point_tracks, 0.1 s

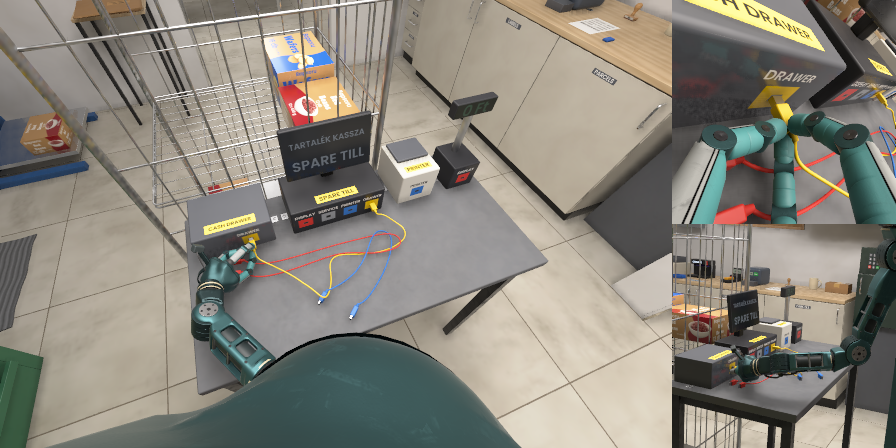R -245 75 829, 40 -50 77, 92 23 -33, 4, tips 0 -6 150, 11 6 153, -11 6 153. Base. Head 11 54. Camera 765, 0 -58 -81
0: (217.9, 276.9, 0.737)
1: (244.5, 248.5, 0.833)
2: (251.6, 250.7, 0.825)
3: (0.000, -0.006, 0.150)
4: (0.011, 0.006, 0.153)
5: (-0.011, 0.006, 0.153)
base: (0.000, 0.000, 0.000)
head: (0.194, 0.949)

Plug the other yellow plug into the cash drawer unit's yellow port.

0: (217.7, 275.3, 0.739)
1: (244.8, 247.3, 0.834)
2: (250.6, 249.1, 0.827)
3: (0.000, -0.005, 0.150)
4: (0.003, 0.002, 0.148)
5: (-0.002, 0.002, 0.148)
head: (0.191, 0.949)
